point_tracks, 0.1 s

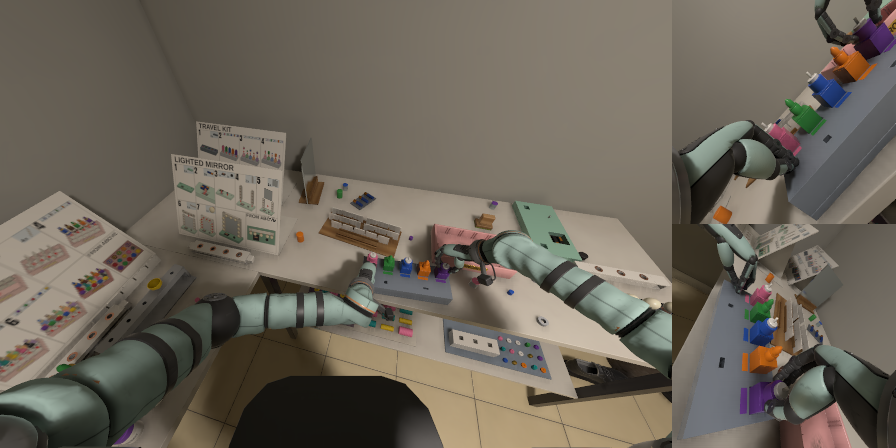R 327 129 677, 1 68 73, -63 -56 53, 20, tips 12 20 104, 20 52 105, 6 53 105. L 99 162 694, 9 36 93, -23 92 -33, 0, tips 13 -42 103, 20 -41 105, 6 -43 105. Base. Head 0 45. Camera 674, 0 -68 -73
0: (458.9, 240.7, 0.589)
1: (449.4, 270.0, 0.666)
2: (437.6, 261.2, 0.687)
3: (0.012, 0.020, 0.104)
4: (0.020, 0.052, 0.105)
5: (0.006, 0.053, 0.105)
10: (368.9, 268.7, 0.583)
11: (366.5, 278.4, 0.691)
12: (367.6, 272.0, 0.698)
13: (0.013, -0.042, 0.103)
14: (0.020, -0.041, 0.105)
15: (0.006, -0.043, 0.105)
base: (0.000, 0.000, 0.000)
head: (0.001, 0.786)

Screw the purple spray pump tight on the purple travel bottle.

0: (458.6, 240.9, 0.590)
1: (445.8, 269.0, 0.670)
2: (440.2, 262.4, 0.685)
3: (0.014, 0.032, 0.101)
4: (0.019, 0.047, 0.103)
5: (0.005, 0.047, 0.103)
10: (368.5, 269.1, 0.587)
11: (366.1, 278.9, 0.695)
12: (367.2, 272.5, 0.701)
13: (0.014, -0.042, 0.103)
14: (0.019, -0.039, 0.105)
15: (0.005, -0.039, 0.104)
base: (0.000, 0.000, -0.001)
